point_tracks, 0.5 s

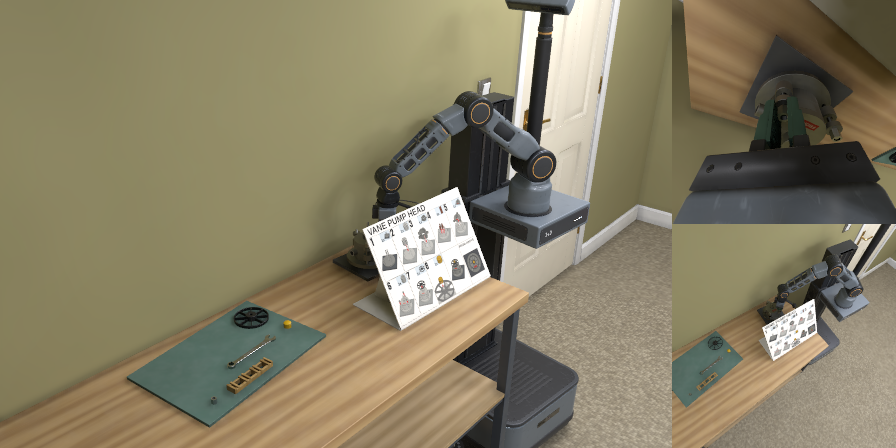R 164 30 2194, 1 90 44, -11 44 -89, 12. Base. Camera 1097, -2 -90 -43
0: (386.8, 198.3, 2.142)
1: (386.3, 230.2, 2.209)
2: (385.9, 234.7, 2.180)
base: (0.000, 0.000, 0.000)

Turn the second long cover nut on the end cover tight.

0: (387.2, 198.4, 2.142)
1: (389.4, 231.9, 2.198)
2: (383.7, 233.0, 2.191)
